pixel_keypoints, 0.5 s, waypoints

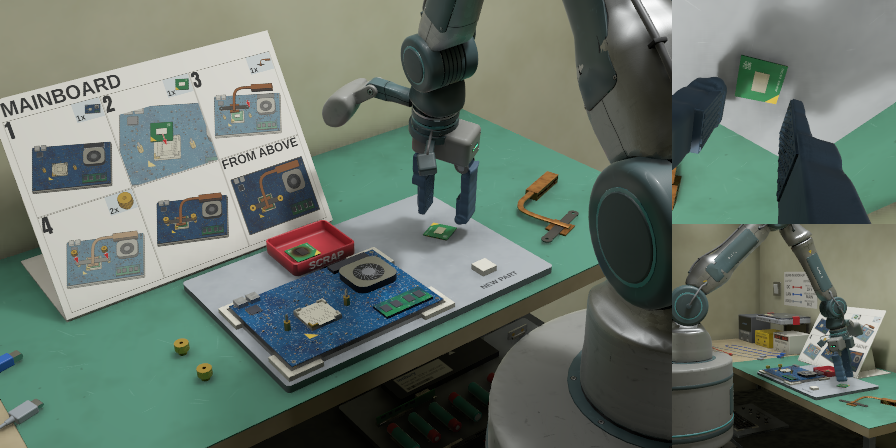R 135 -30 1376, 2 73 69, -88 -32 36, 44. Camera 710, -5 -87 -49

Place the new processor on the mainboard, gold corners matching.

R597391506611498506574478505
